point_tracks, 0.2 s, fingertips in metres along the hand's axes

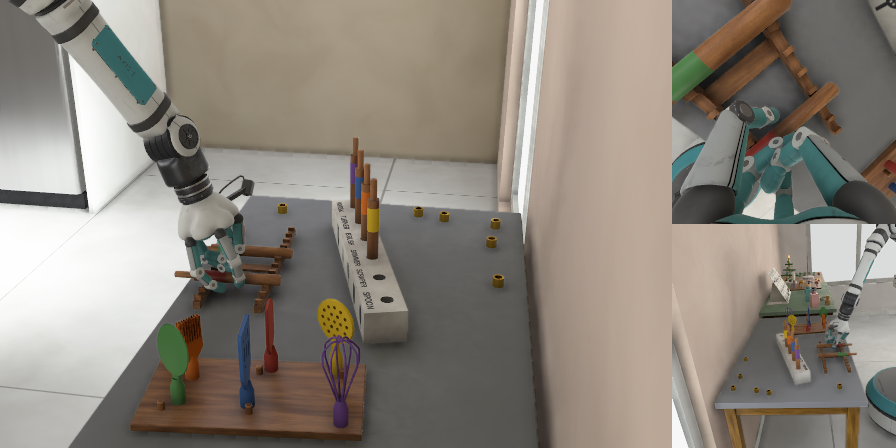R -176 87 1387, 34 88 34, -14 40 -90, 37, tips 0 -23 146, -20 7 92, 17 23 147, -17 24 147, 13 7 123. Base. Camera 669, 0 -91 -41
0: (203.5, 211.7, 1.346)
1: (235.5, 266.5, 1.413)
2: (227.0, 282.1, 1.361)
3 thumb: (0.000, -0.023, 0.146)
4 index: (-0.020, 0.007, 0.092)
5 middle: (0.017, 0.023, 0.147)
6 ring: (-0.017, 0.024, 0.147)
7 little: (0.013, 0.007, 0.123)
base: (0.000, 0.000, 0.000)

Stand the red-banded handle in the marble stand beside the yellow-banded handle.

0: (203.4, 211.8, 1.347)
1: (235.5, 266.6, 1.414)
2: (226.9, 282.2, 1.362)
3 thumb: (0.000, -0.022, 0.146)
4 index: (-0.020, 0.007, 0.093)
6 ring: (-0.016, 0.023, 0.147)
7 little: (0.014, 0.008, 0.122)
